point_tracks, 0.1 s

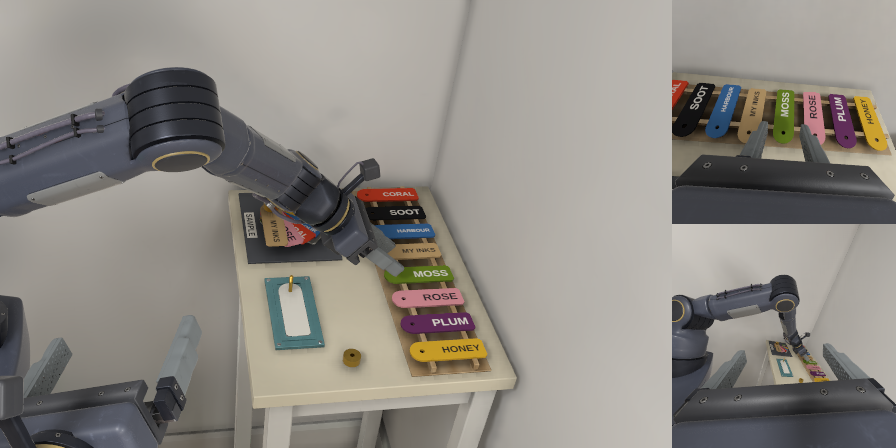R -175 99 637, 10 -54 84, 95 -19 -23, 110. L 85 50 1223, 67 50 55, 18 61 -77, 46. Base. Camera 825, 10 -79 -61
0: (63.4, 461.0, 0.537)
1: (51.5, 355.9, 0.652)
2: (193.3, 331.9, 0.622)
10: (338.1, 216.5, 1.157)
11: (394.1, 268.9, 1.198)
12: (384.5, 242.0, 1.248)
base: (0.000, 0.000, 0.000)

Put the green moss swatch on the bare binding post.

0: (63.2, 461.7, 0.537)
1: (51.3, 356.5, 0.652)
2: (193.0, 332.5, 0.622)
10: (341.6, 218.2, 1.161)
11: (397.5, 270.2, 1.201)
12: (387.8, 243.3, 1.252)
